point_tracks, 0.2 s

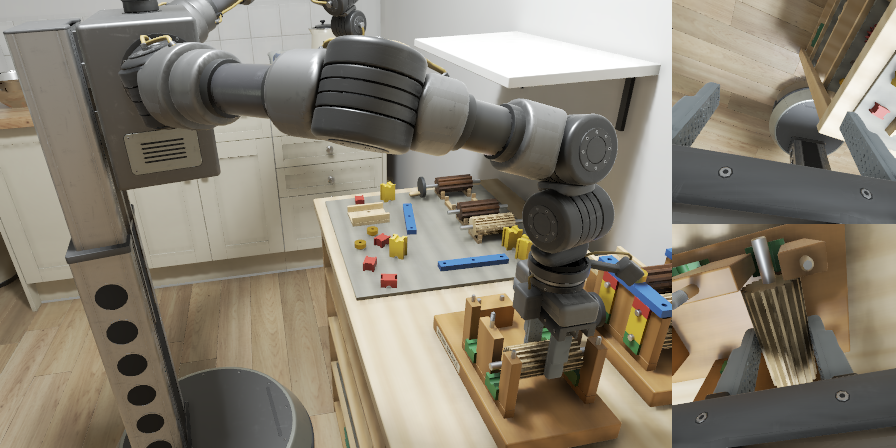R 277 175 673, 6 89 46, 17 45 -88, 43. L 44 -348 1437, 5 89 46, 31 43 -85, 110. Base. Camera 575, -5 -89 -46
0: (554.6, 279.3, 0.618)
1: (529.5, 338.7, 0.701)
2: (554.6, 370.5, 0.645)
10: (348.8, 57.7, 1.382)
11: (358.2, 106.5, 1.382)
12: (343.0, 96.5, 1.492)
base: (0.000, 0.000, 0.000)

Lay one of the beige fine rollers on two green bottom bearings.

0: (554.1, 279.7, 0.619)
1: (530.8, 341.3, 0.698)
2: (551.9, 368.1, 0.651)
10: (348.8, 57.7, 1.382)
11: (358.1, 106.4, 1.382)
12: (343.0, 96.5, 1.492)
